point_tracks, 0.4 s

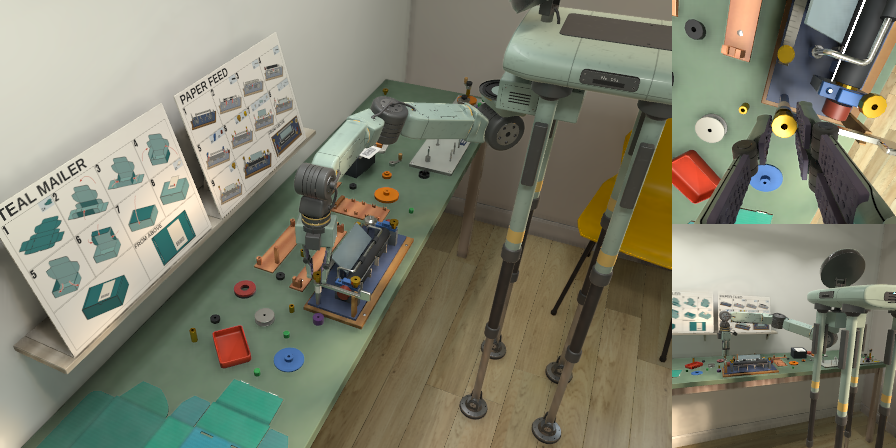R -43 108 1384, 0 80 60, 99 10 -13, 22. Base. Camera 1826, 0 -80 -61
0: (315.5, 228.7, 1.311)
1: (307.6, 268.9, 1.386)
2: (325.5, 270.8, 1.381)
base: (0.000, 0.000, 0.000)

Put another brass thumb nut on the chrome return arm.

0: (315.4, 228.3, 1.311)
1: (305.2, 269.7, 1.383)
2: (327.8, 269.4, 1.384)
